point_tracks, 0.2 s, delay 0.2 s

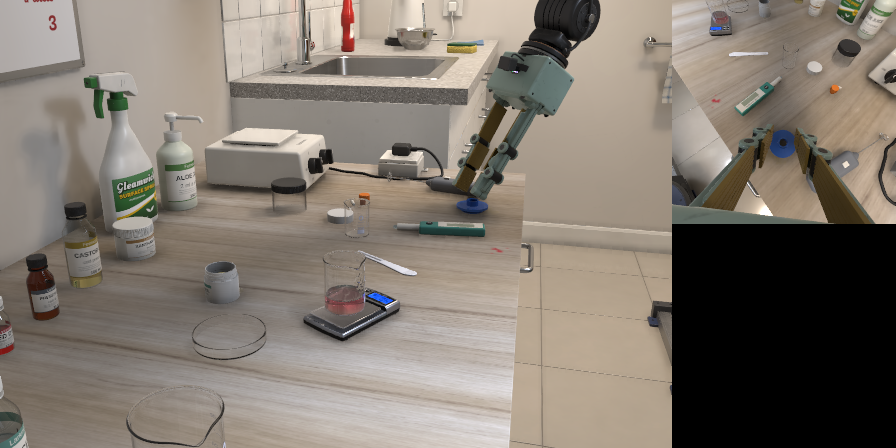R 254 -79 1218, -48 88 7, -43 -30 85, 43. Camera 404, -1 -94 -34
0: (505.8, 121.8, 1.210)
1: (484.1, 184.2, 1.192)
2: (463.3, 175.7, 1.245)

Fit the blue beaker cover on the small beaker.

0: (505.3, 131.1, 1.217)
1: (483.6, 193.3, 1.199)
2: (462.9, 184.4, 1.252)
